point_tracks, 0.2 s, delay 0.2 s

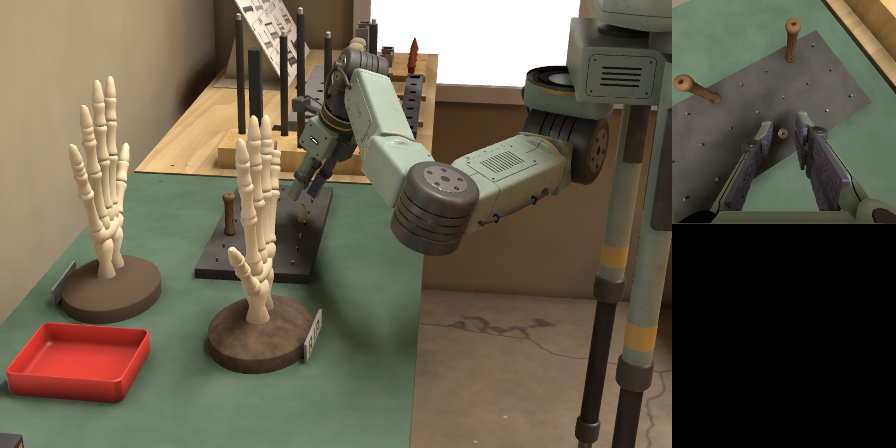R -56 -64 1664, -38 69 61, 60 -32 73, 28. Base. Camera 1491, 1 -92 -40
0: (329.1, 132.8, 1.591)
1: (293.4, 189.5, 1.646)
2: (311.2, 181.3, 1.682)
base: (0.000, 0.000, 0.000)

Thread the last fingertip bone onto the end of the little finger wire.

0: (329.0, 137.8, 1.593)
1: (293.3, 194.2, 1.649)
2: (311.1, 185.9, 1.685)
